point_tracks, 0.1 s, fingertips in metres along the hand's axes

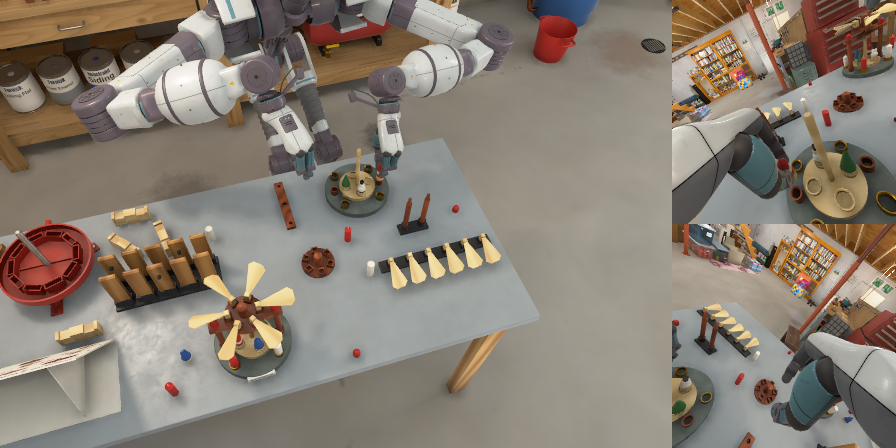R -91 -147 1329, 3 58 81, 51 69 -52, 22, tips 21 29 153, 23 87 155, 9 54 93. L 135 -164 1539, -11 66 75, -32 -73 60, 3, tips 21 -42 153, 24 -74 155, 9 -56 79. Base. Camera 1299, 0 -55 -83
0: (295.4, 131.6, 1.232)
1: (295.8, 160.5, 1.340)
2: (303.5, 170.8, 1.318)
3 thumb: (0.021, 0.029, 0.153)
4 index: (0.023, 0.087, 0.155)
5 middle: (0.009, 0.054, 0.093)
10: (387.8, 136.4, 1.449)
11: (379.0, 165.4, 1.545)
12: (381.9, 170.5, 1.532)
13 thumb: (0.021, -0.042, 0.153)
14 index: (0.024, -0.074, 0.155)
15 middle: (0.009, -0.056, 0.079)
base: (0.000, 0.000, 0.000)

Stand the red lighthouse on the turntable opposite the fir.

0: (295.5, 131.7, 1.232)
1: (295.8, 160.5, 1.340)
2: (303.6, 170.9, 1.318)
3 thumb: (0.022, 0.029, 0.153)
4 index: (0.023, 0.088, 0.155)
10: (378.5, 136.7, 1.456)
11: (370.4, 165.7, 1.552)
12: (372.8, 170.2, 1.540)
13 thumb: (0.023, -0.053, 0.150)
14 index: (0.026, -0.063, 0.152)
15 middle: (0.009, -0.056, 0.078)
